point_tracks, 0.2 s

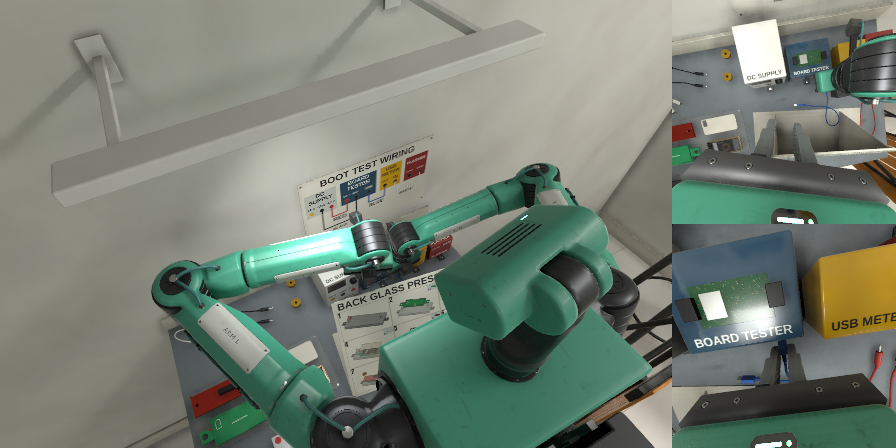R 194 160 1225, 3 59 81, 89 -39 24, 11. L 73 122 970, 2 41 91, 99 -11 2, 26. Base. Camera 1108, -5 -64 -77
0: (400.5, 254.0, 1.128)
1: (392.4, 276.0, 1.221)
2: (400.8, 271.8, 1.229)
10: (366.7, 255.9, 0.860)
11: (373.3, 271.0, 0.970)
12: (355.2, 273.0, 0.969)
base: (0.000, 0.000, 0.000)

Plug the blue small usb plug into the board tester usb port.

0: (401.7, 256.7, 1.129)
1: (393.2, 275.2, 1.228)
2: (398.5, 272.5, 1.233)
10: (366.4, 255.7, 0.861)
11: (373.1, 270.9, 0.971)
12: (355.0, 272.8, 0.970)
